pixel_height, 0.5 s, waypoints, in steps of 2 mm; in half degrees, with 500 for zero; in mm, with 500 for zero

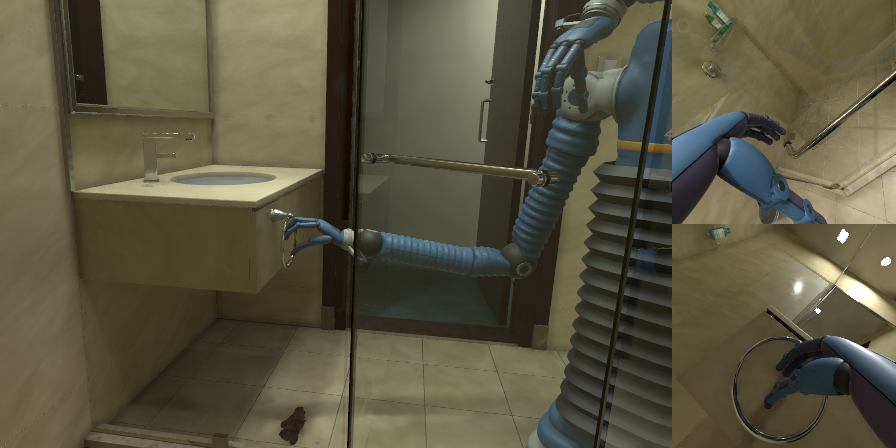R -117 358 1331, -89 44 -12, -42 -90 -13, 40, tips 13 25 144, 23 80 142, 6 80 142, -11 78 137. L 403 -42 846, 0 100 0, 81 0 58, 116, tips 15 27 139, 23 -111 142, 6 -111 142, -10 -112 137. Camera 976, 1 21 98, 100 -2 0

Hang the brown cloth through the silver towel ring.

R301246309499503498516t501479499i500498499m501498500r500501500 L563105509500500500500
